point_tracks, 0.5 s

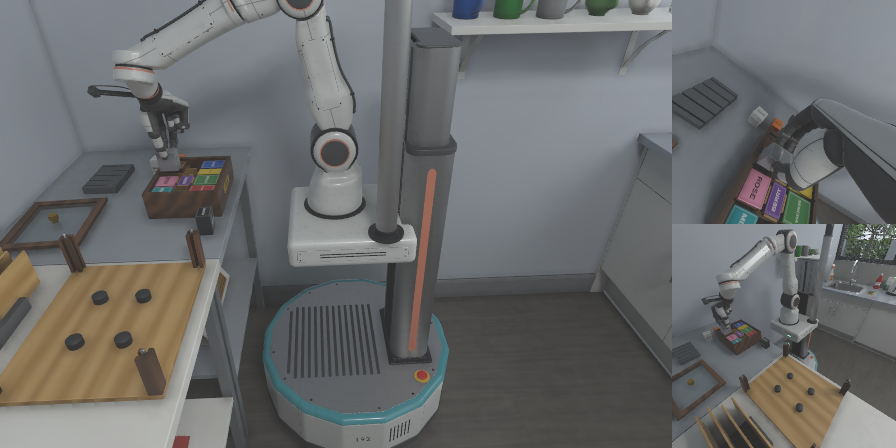R -482 -212 1266, 2 83 55, -5 -55 83, 28, tips 22 42 176, 33 91 177, 9 91 177, -14 60 80, -31 59 72. Base. Camera 1441, -1 -83 -55
0: (154.8, 106.8, 1.199)
1: (162.8, 151.6, 1.246)
2: (167.2, 144.7, 1.285)
3: (0.022, 0.042, 0.176)
4: (0.033, 0.091, 0.177)
5: (0.009, 0.091, 0.177)
6: (-0.014, 0.060, 0.080)
7: (-0.031, 0.059, 0.072)
base: (0.000, 0.000, 0.000)

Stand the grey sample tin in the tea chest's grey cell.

0: (158.1, 120.8, 1.221)
1: (166.5, 163.3, 1.273)
2: (169.4, 158.4, 1.301)
3: (0.023, 0.061, 0.171)
4: (0.032, 0.082, 0.175)
5: (0.009, 0.081, 0.173)
